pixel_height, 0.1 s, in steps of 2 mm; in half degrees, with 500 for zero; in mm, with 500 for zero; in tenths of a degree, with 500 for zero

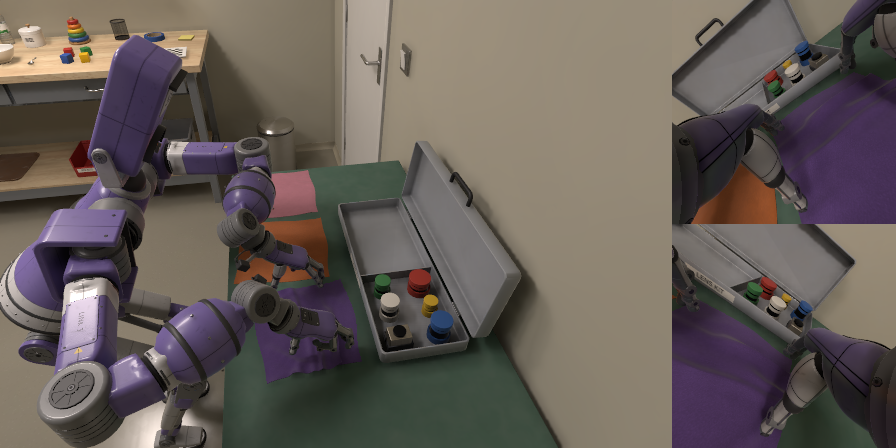R -34 770 517, 5 100 1, 98 -5 17, 96, tips 15 -12 123, 24 106 124, 6 106 126, -10 40 68. L -98 770 689, 5 100 1, -98 5 -17, 96, tips 15 12 123, 24 -106 124, 6 -106 125, -10 -40 66. Base. Camera 1613, 0 64 77, 100 0 0

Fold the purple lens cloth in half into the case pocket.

R319344421500500500499t500508502i500496501m500496500r500500499 L296284421t500496500i500507501m500504500r500500500 B500500500
